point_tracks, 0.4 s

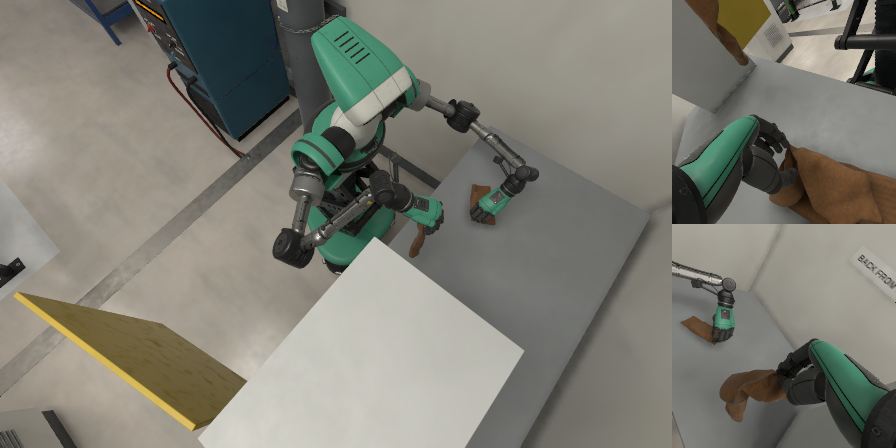R 253 -11 903, 22 41 88, 96 7 -28, 0, tips 16 50 120, 23 59 127, 5 55 126, -13 48 121, -27 49 109. L 551 -49 1244, 5 40 92, 84 -51 17, 32, tips 15 -24 124, 21 -71 125, 4 -71 125, -12 -71 122, -27 -73 109. Base. Camera 1993, -5 -40 -91
0: (426.8, 198.3, 0.797)
1: (421.9, 218.7, 0.906)
2: (429.4, 219.2, 0.900)
3: (0.016, 0.050, 0.120)
4: (0.023, 0.059, 0.127)
5: (0.005, 0.055, 0.126)
6: (-0.013, 0.048, 0.121)
7: (-0.027, 0.049, 0.109)
10: (490.4, 195.4, 1.134)
11: (483.4, 206.9, 1.249)
12: (473.0, 213.7, 1.240)
13: (0.015, -0.024, 0.124)
14: (0.021, -0.071, 0.125)
15: (0.004, -0.071, 0.125)
16: (-0.012, -0.071, 0.122)
17: (-0.027, -0.073, 0.109)
base: (0.000, 0.000, 0.000)

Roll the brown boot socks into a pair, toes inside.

3: (0.021, 0.080, 0.100)
4: (0.019, 0.029, 0.113)
5: (0.005, 0.040, 0.118)
6: (-0.013, 0.049, 0.121)
10: (502.4, 181.9, 1.124)
11: (494.5, 193.7, 1.241)
12: (483.1, 203.1, 1.226)
13: (0.015, -0.017, 0.124)
14: (0.021, -0.076, 0.125)
15: (0.004, -0.076, 0.125)
16: (-0.012, -0.077, 0.122)
17: (-0.027, -0.079, 0.109)
